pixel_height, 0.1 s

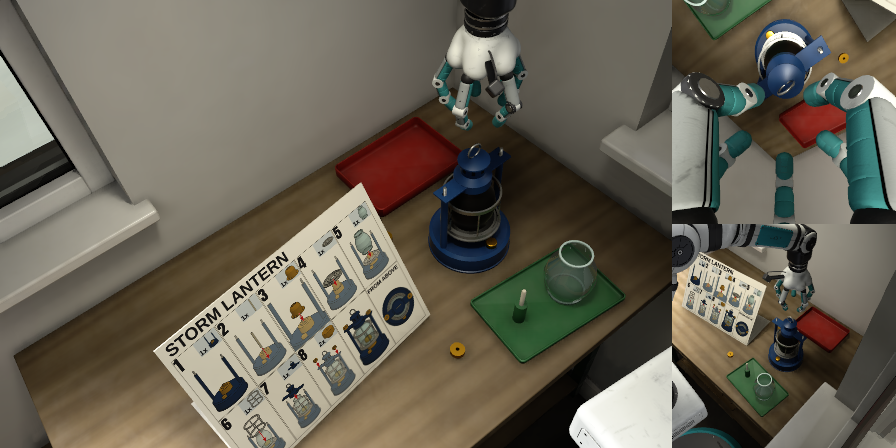R 143 706 768, 0 100 0, -59 0 80, 63, tips 0 -40 146, 38 -12 146, 23 32 146, -23 32 146, -38 -12 146. Base. Camera 1065, -9 78 61, 99 12 0

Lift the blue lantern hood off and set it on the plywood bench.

R478108353500499500500t500500500i500500500m500500500r500500500l500500500
